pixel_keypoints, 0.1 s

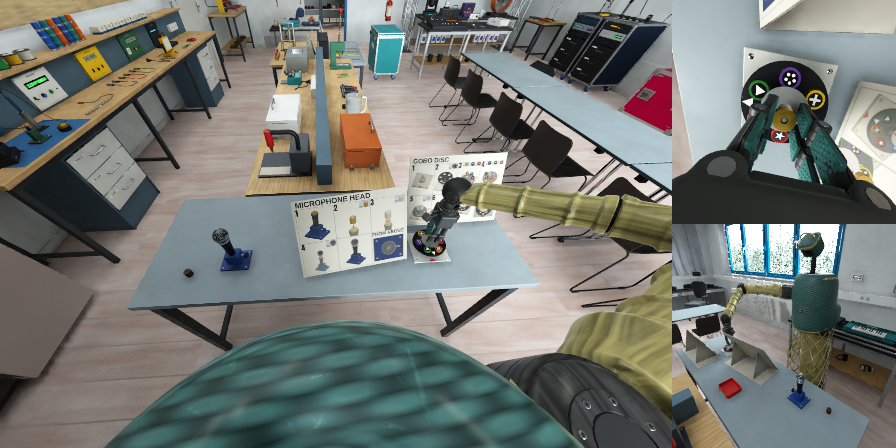R 386 44 890, 1 65 76, 6 -76 65, 26. Base. Head -10 50. Camera 1656, 0 -64 -77

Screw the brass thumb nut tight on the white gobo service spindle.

R605484501594517512595511491 B500500500
